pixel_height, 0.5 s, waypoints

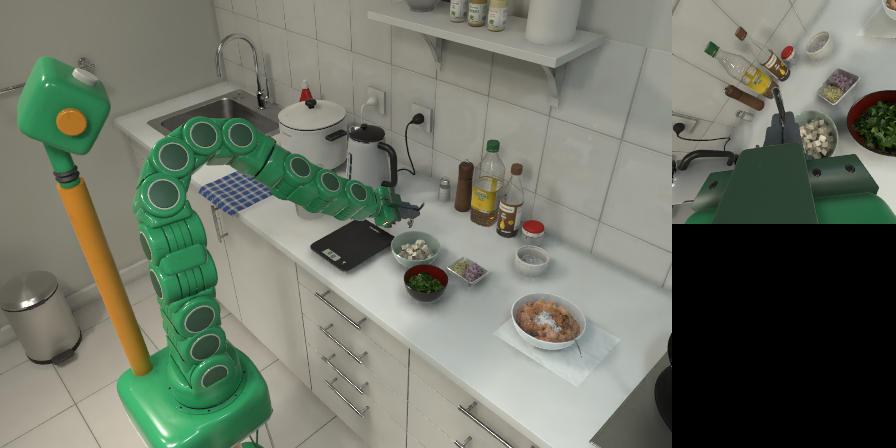R 158 860 1226, 80 47 38, 13 48 -87, 6. Camera 1060, -3 59 81, 100 6 0

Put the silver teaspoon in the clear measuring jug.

R362174236459448511494
